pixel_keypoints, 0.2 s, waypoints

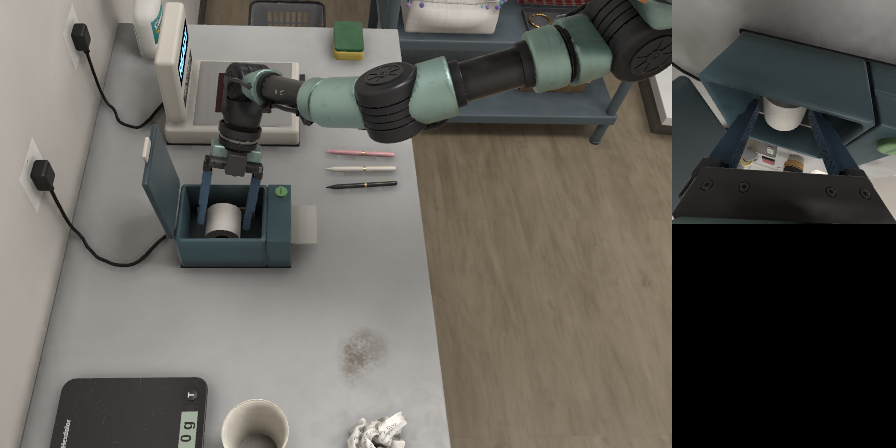R -192 -8 1140, -22 89 41, 96 13 25, 66. Camera 1008, 5 -56 -83

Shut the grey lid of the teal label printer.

R402345439365446443416446457
